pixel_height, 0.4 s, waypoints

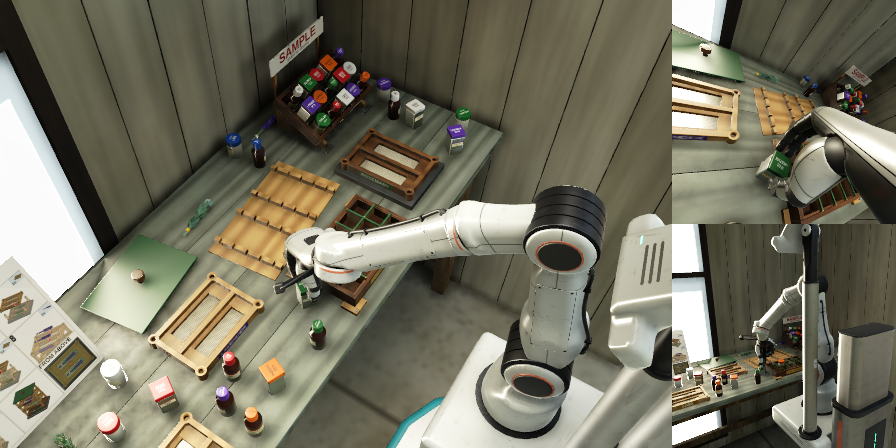R -74 1211 796, 0 100 0, -40 0 92, 47, tips 21 33 176, 34 101 178, 9 101 178, -14 57 93, -31 56 85. Base. Camera 1288, -1 78 62, 100 1 0

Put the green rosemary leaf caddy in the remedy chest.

R305282077500500500489t500504500i500492500m500493500r500500500l501500499 B500500500
